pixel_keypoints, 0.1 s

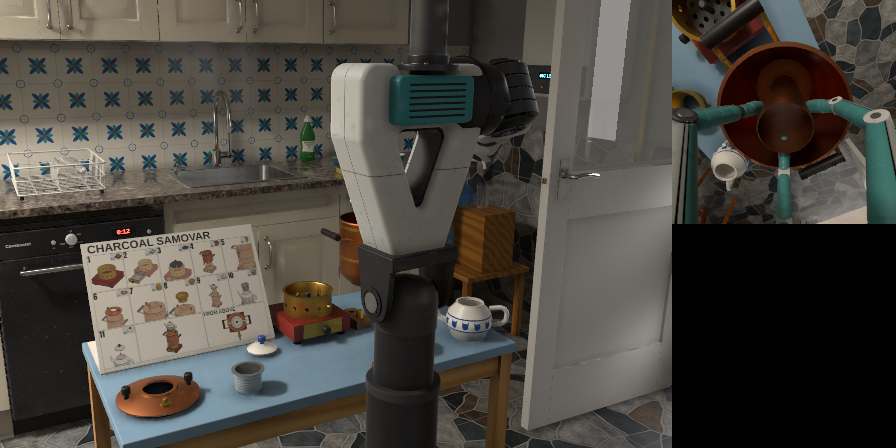R 95 -25 1811, 0 97 26, 52 -22 83, 51, tips 0 -32 198, 30 18 199, -25 15 199. Base. Camera 698, 1 -97 -25

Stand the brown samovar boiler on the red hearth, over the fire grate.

R523401478517470481528465475t500534489i453471479m544476479 B500500500
